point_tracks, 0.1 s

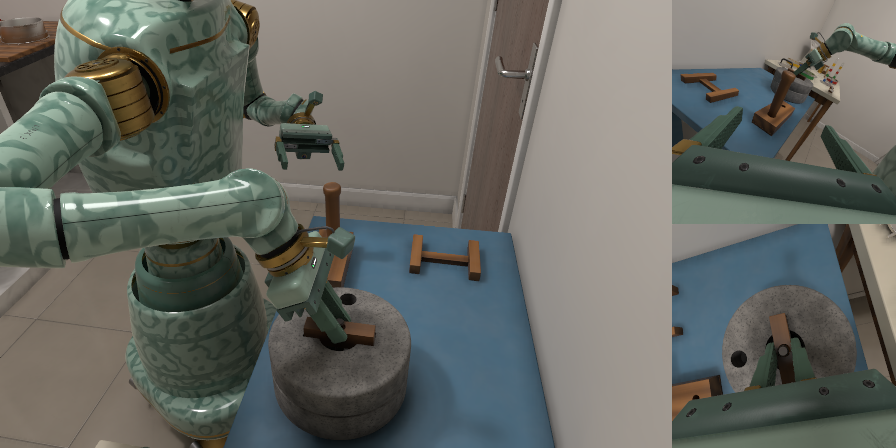R 3 137 645, 48 77 43, -19 56 -80, 21. L -49 -128 1004, 22 67 -71, -96 1 -28, 110. Camera 599, -2 -82 -57
0: (291.4, 259.2, 0.593)
1: (340.2, 313.5, 0.661)
2: (334.7, 335.6, 0.628)
10: (302.2, 131.6, 1.089)
11: (281.4, 161.5, 0.986)
12: (341.4, 162.9, 1.023)

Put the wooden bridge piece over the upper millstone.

0: (290.9, 259.6, 0.594)
1: (340.4, 311.3, 0.665)
2: (333.5, 338.9, 0.624)
10: (302.3, 131.7, 1.089)
11: (281.5, 161.6, 0.986)
12: (341.5, 163.0, 1.023)
